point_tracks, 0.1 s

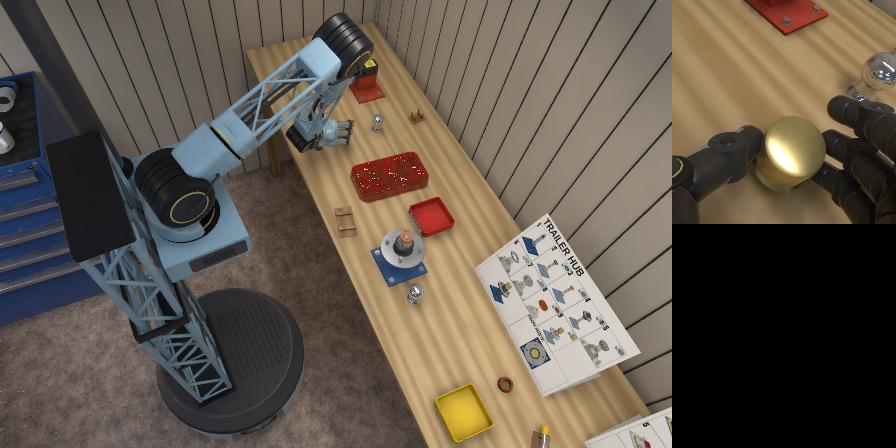R 3 -358 1769, 40 -27 87, 90 26 -34, 44, tips 0 -28 174, 30 42 178, 0 39 178, -30 33 177. Base. Camera 2212, 3 -53 -85
0: (322.1, 130.6, 1.664)
1: (328.1, 125.8, 1.780)
2: (343.6, 129.1, 1.758)
3: (0.000, -0.028, 0.174)
4: (0.030, 0.042, 0.178)
5: (0.000, 0.039, 0.178)
6: (-0.030, 0.033, 0.177)
base: (0.000, 0.000, 0.000)

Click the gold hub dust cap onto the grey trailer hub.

0: (324.1, 124.8, 1.621)
1: (332.3, 121.0, 1.734)
2: (344.3, 123.7, 1.718)
3: (0.000, -0.007, 0.166)
4: (0.030, 0.043, 0.178)
5: (0.000, 0.021, 0.174)
6: (-0.030, 0.017, 0.173)
